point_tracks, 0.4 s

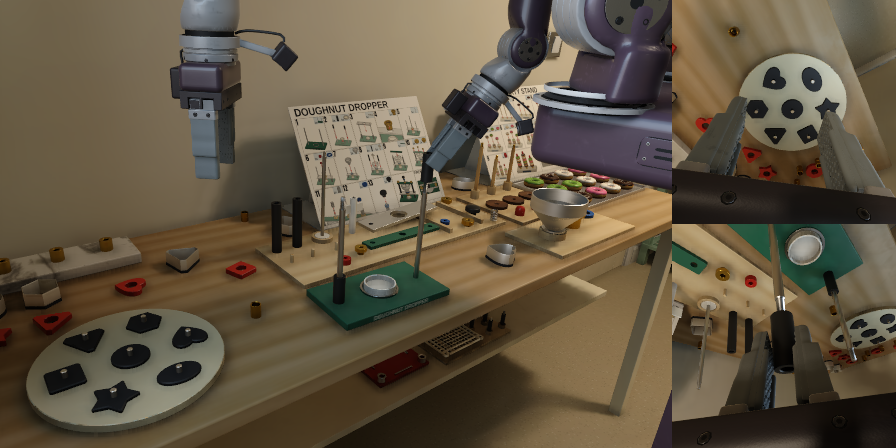R 170 -111 893, -57 76 29, 4 39 -92, 20. L -153 -80 659, -4 92 38, -7 38 -92, 61. Base. Camera 480, 3 -92 -38
0: (478.9, 101.0, 0.857)
1: (431.0, 155.7, 0.911)
2: (436.0, 161.9, 0.874)
10: (210.3, 62.1, 0.613)
11: (205.5, 168.9, 0.621)
12: (223.6, 152.0, 0.696)
base: (0.000, 0.000, 0.000)

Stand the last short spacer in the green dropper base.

0: (478.4, 107.1, 0.861)
1: (430.9, 161.7, 0.912)
2: (435.2, 167.2, 0.881)
10: (210.4, 62.0, 0.613)
11: (205.6, 168.9, 0.621)
12: (223.7, 152.0, 0.696)
